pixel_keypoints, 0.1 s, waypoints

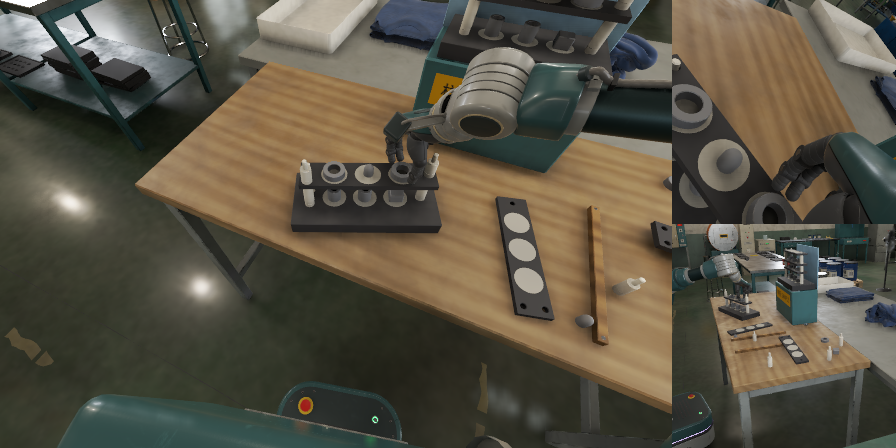R 124 -107 529, 2 56 83, -34 -78 53, 44, tips 14 16 124, 24 75 126, 6 74 126, -10 43 56, -22 41 52. Base. Camera 504, 0 -55 -84

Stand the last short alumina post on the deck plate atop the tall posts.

R597306461589421461569380474t501495500i500506500m500507500r500498507l501498506 B500499500
